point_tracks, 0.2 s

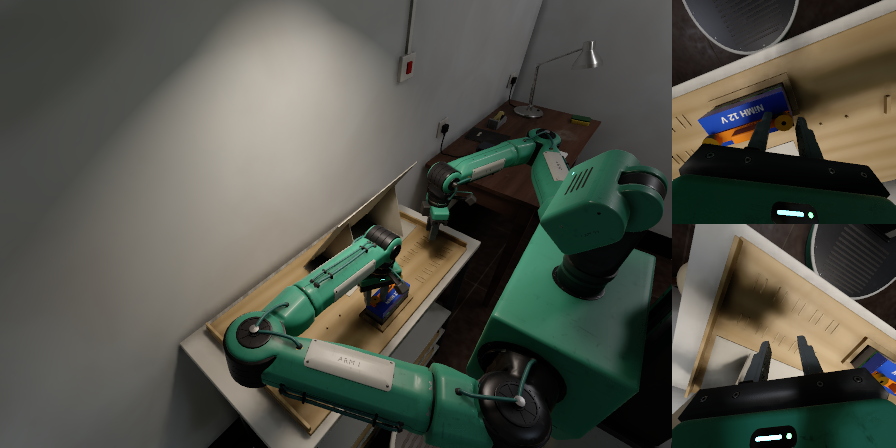R 307 26 1125, 0 76 65, -2 65 -76, 37. L 107 204 954, 0 76 65, -95 21 -25, 34. Camera 882, -1 -76 -65
0: (437.2, 201.1, 1.047)
1: (428.3, 225.1, 1.147)
2: (431.7, 236.9, 1.103)
10: (377.7, 268.0, 0.876)
11: (364.9, 300.1, 0.947)
12: (383.1, 295.0, 0.960)

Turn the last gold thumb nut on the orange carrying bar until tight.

0: (437.2, 201.2, 1.047)
1: (428.4, 225.1, 1.147)
2: (431.7, 236.9, 1.103)
10: (377.3, 268.0, 0.875)
11: (367.8, 303.6, 0.939)
12: (380.0, 291.8, 0.969)
